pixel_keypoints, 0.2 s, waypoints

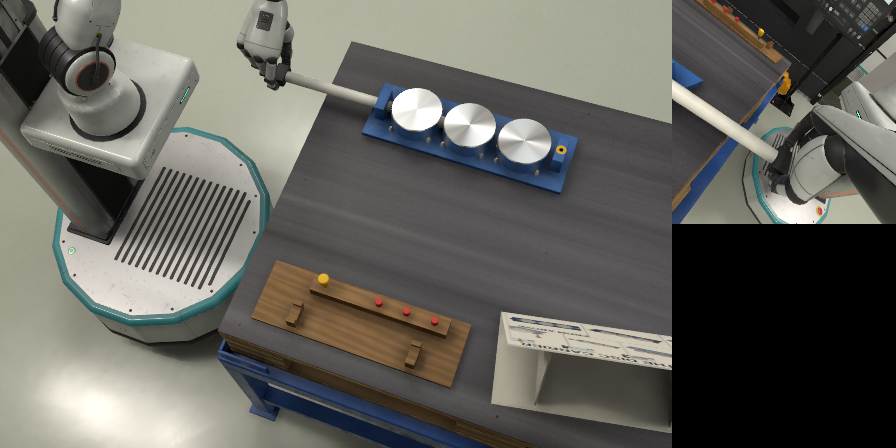R -134 -362 1919, 8 45 89, -37 84 -39, 25, tips 21 35 176, 21 100 178, 9 62 90, -14 58 81, -31 59 73. Base. Camera 1748, -9 -43 -90

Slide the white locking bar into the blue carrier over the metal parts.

R442229497451270496447284499t502523494i503477494m500500499r500501499l500500499 B500500500
